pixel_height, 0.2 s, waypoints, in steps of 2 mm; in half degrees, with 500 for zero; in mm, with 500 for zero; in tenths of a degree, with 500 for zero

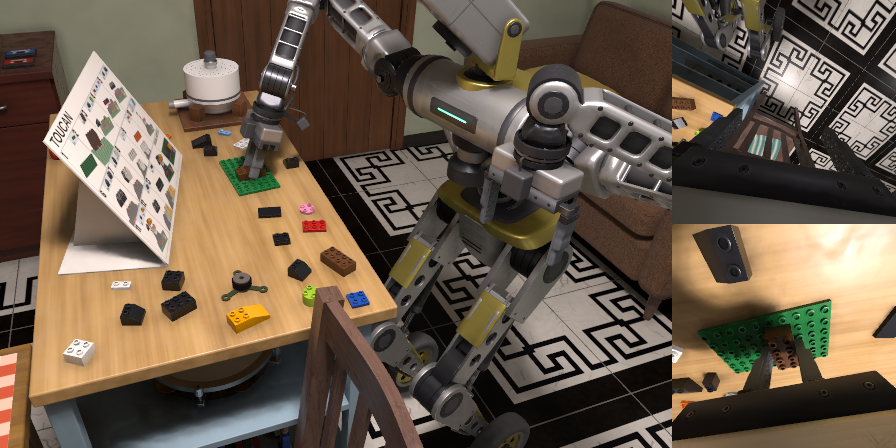R -178 664 1159, -30 95 -14, 42 0 -91, 31. L 269 482 671, 0 100 0, 58 0 -82, 110. Base. Camera 1509, 1 57 82, 100 -2 0

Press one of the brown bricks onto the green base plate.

R251168422500499500487 L518233513500500500500 B500500500
